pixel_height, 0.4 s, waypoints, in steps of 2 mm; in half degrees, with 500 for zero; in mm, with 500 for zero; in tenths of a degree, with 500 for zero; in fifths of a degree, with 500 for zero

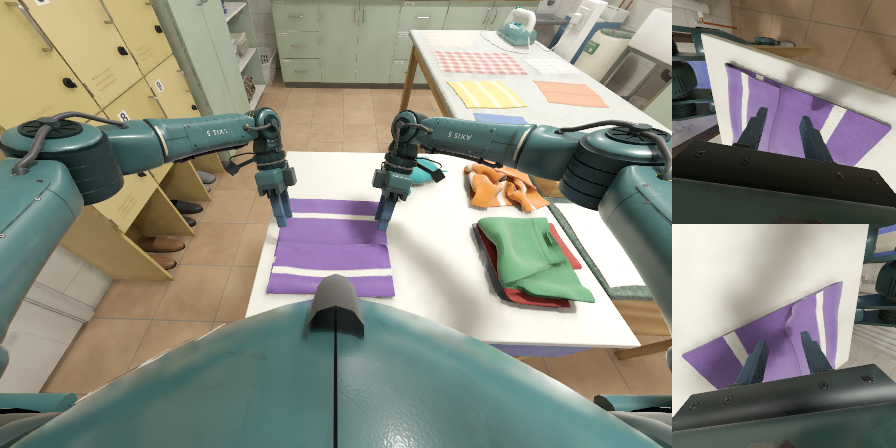R 107 450 367, -21 87 -44, -5 -46 -89, 46. L -123 453 379, 15 87 -46, 6 46 89, 46. Base. Head 0 52. Camera 1333, 0 78 62, 100 0 0

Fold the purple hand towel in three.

R377198441533498494500 L289196440534501503500 B500500500
